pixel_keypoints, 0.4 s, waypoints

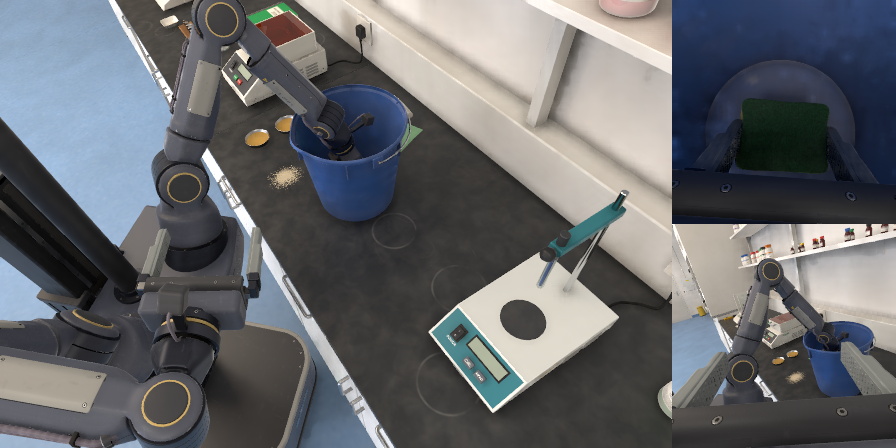R -165 20 585, -2 -75 66, 100 -2 1, 110. L 63 -139 1217, 38 46 80, 40 70 -59, 77. Camera 962, -11 -60 -79

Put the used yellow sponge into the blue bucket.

R356644500 L508396521530450522516419517
